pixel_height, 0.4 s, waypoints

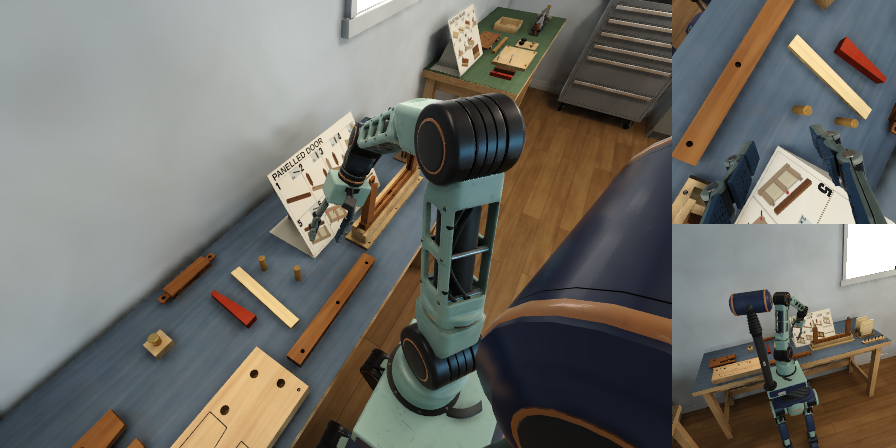R -18 662 559, -32 94 -15, -92 -34 -21, 64. Base. Camera 835, 1 74 67, 100 -1 0

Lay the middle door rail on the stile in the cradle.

R270246164485530487500 B500500500
